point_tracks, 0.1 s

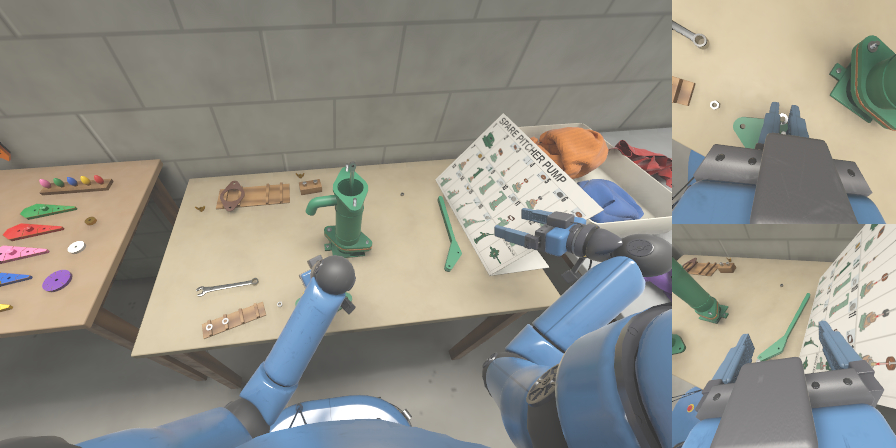R 437 -3 668, -46 -26 85, 85 -41 33, 94. L -57 139 735, -25 19 95, 86 -40 31, 15. Base. Camera 716, 0 -63 -78
0: (571.6, 236.6, 0.566)
1: (497.9, 231.7, 0.649)
2: (527.4, 212.6, 0.687)
10: (323.2, 274.3, 0.621)
11: (319.6, 271.6, 0.741)
12: (308.0, 277.6, 0.730)
base: (0.000, 0.000, 0.000)

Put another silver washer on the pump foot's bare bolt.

0: (571.6, 236.7, 0.566)
1: (498.0, 231.8, 0.649)
2: (527.4, 212.6, 0.687)
10: (347.1, 263.8, 0.636)
11: (338.6, 263.0, 0.754)
12: (328.6, 268.9, 0.744)
